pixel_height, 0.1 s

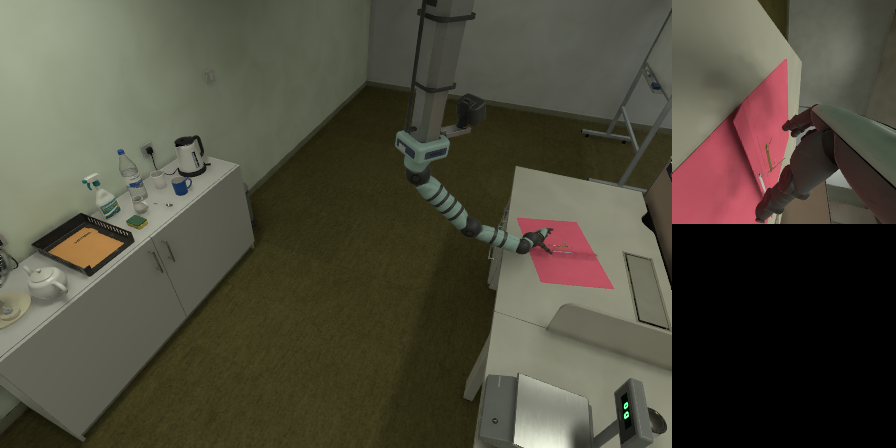R 1111 1341 1390, 80 60 -5, 12 -8 99, 96, tips 15 -12 123, 26 105 124, 5 106 125, -16 106 122, -40 102 103. Base. Camera 1386, 0 65 76, 100 0 0

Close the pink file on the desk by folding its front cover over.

R545245028 B500500500
